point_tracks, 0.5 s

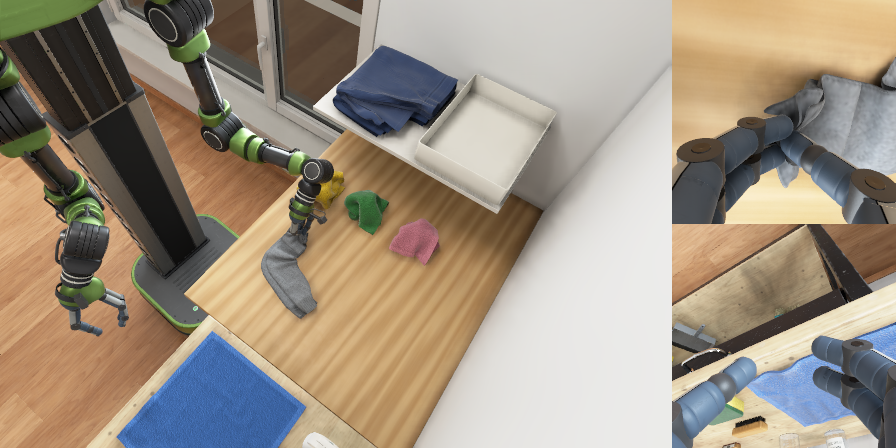R -536 237 1006, 20 77 61, 86 -43 27, 37, tips 0 -27 146, 12 27 146, -12 27 146. L -114 21 1374, -10 57 82, -57 64 -51, 0, tips 0 6 146, 12 -3 146, -12 -5 148. Base. Camera 1241, 5 -52 -85
0: (78.9, 289.1, 0.933)
1: (95.3, 329.4, 0.999)
2: (119.6, 317.4, 1.014)
3: (0.000, -0.027, 0.146)
4: (0.012, 0.027, 0.146)
5: (-0.012, 0.027, 0.146)
10: (300.8, 207.0, 1.276)
11: (297.8, 231.4, 1.369)
12: (301.6, 227.4, 1.379)
13: (0.000, 0.006, 0.146)
14: (0.012, -0.003, 0.146)
15: (-0.012, -0.005, 0.148)
base: (0.000, 0.000, 0.000)

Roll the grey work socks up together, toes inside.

0: (79.0, 289.1, 0.933)
1: (95.4, 329.4, 0.999)
2: (119.7, 317.3, 1.014)
3: (0.000, -0.028, 0.145)
10: (309.4, 194.9, 1.282)
11: (303.6, 222.4, 1.366)
12: (307.3, 218.8, 1.378)
13: (0.000, -0.026, 0.124)
14: (0.012, 0.020, 0.132)
15: (-0.012, 0.022, 0.132)
